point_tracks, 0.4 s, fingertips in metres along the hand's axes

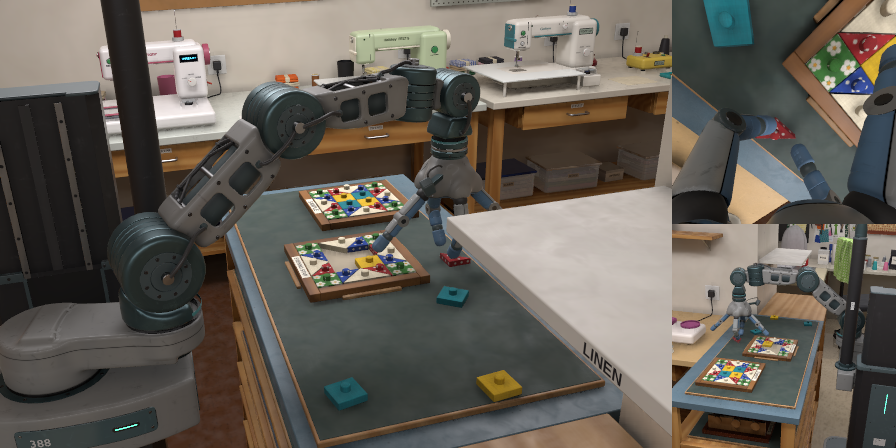R 191 32 1194, 4 92 39, -29 -36 89, 31, tips 0 -25 158, 124 0 138, 0 25 157, -124 0 138. Base. Camera 547, -4 -92 -39
0: (447.5, 175.9, 1.147)
1: (452.3, 247.6, 1.171)
2: (439.4, 236.2, 1.216)
3 thumb: (0.000, -0.025, 0.158)
4 index: (0.124, 0.000, 0.138)
5 middle: (0.000, 0.025, 0.157)
6 ring: (-0.124, 0.000, 0.138)
base: (0.000, 0.000, 0.000)

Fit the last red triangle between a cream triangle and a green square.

0: (447.0, 181.8, 1.152)
1: (451.1, 252.5, 1.178)
2: (439.8, 242.2, 1.218)
3 thumb: (0.000, -0.020, 0.158)
5 middle: (0.000, 0.021, 0.157)
